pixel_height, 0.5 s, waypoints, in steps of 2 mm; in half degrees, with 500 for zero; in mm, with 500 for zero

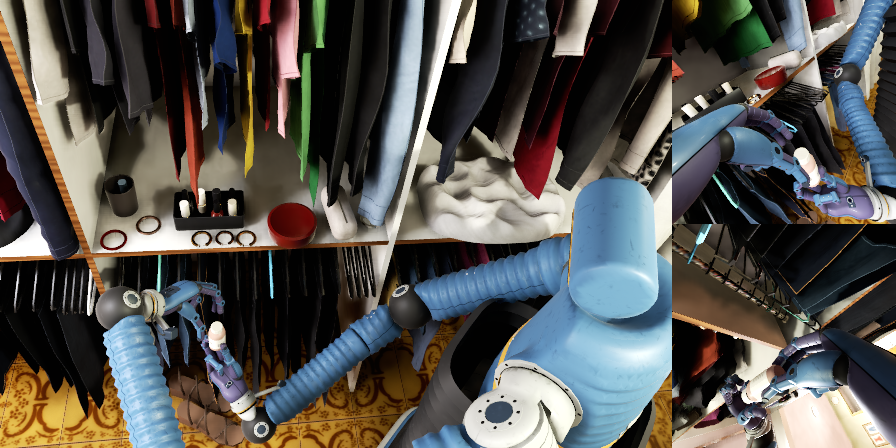R -160 1270 672, -23 -95 23, -67 32 67, 34, tips 15 18 145, 24 67 143, 5 67 143, -9 35 57. L -178 1173 674, 43 90 -2, -42 17 -89, 56, tips 15 -7 144, 24 -77 142, 6 -77 142, -9 -32 70. Camera 2058, 7 77 64, 100 -9 0

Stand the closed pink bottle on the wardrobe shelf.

R218343394500500500485t501521499i497485495m501486494r500499501 L201330430485439467501t500501499m500500500r500500500
